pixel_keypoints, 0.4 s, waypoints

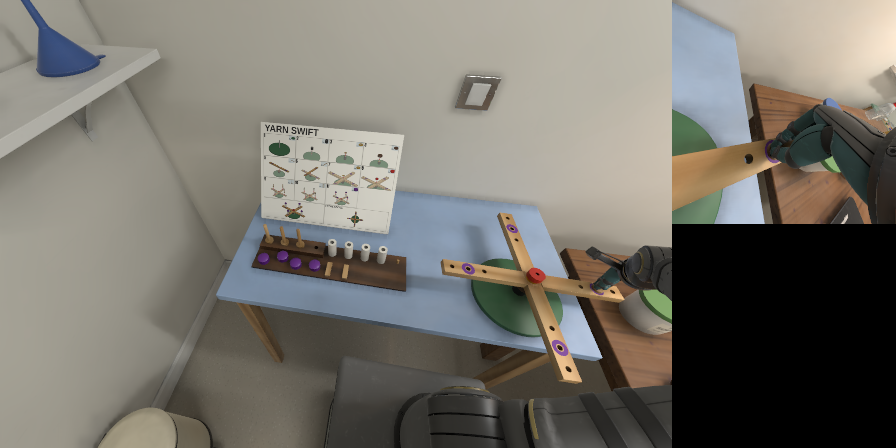R 634 146 652, -5 66 75, 85 -37 38, 0, tips 13 33 104, 18 40 104, 3 48 105. Base. Camera 682, 0 -65 -76

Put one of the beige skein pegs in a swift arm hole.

R812543485762590484767583489t500497500i500503500m500503500 B500500500
